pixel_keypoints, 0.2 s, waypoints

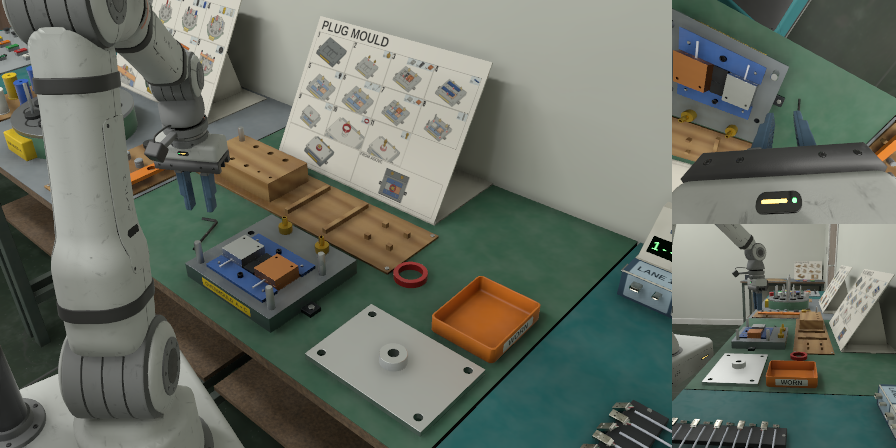R -225 -36 1170, 5 81 58, -97 -10 23, 27. Camera 729, -4 -83 -56

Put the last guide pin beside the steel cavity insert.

R362342546386438543361434542
